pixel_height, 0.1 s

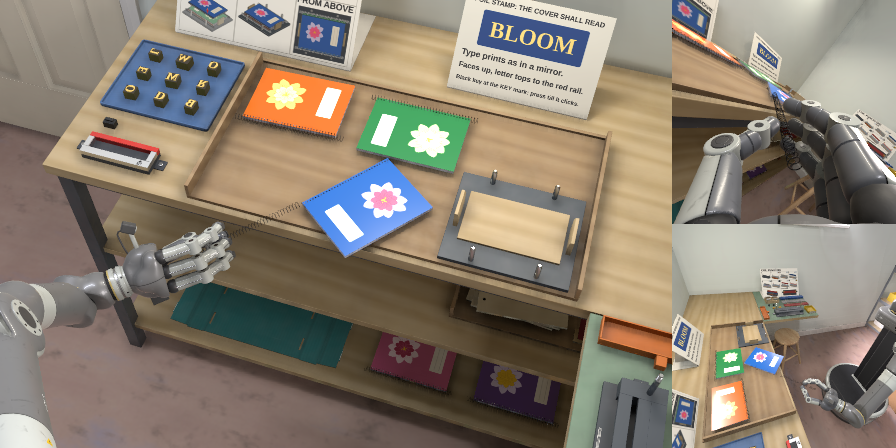R -229 1275 891, 91 -9 40, 29 -54 -79, 9, tips 0 -18 176, 30 7 177, 0 14 179, -30 5 176. Base. Camera 1303, -1 81 59, 100 1 0

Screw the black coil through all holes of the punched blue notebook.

R217242028500500500491t500504499i500500500m500492497r500500500 B500500500
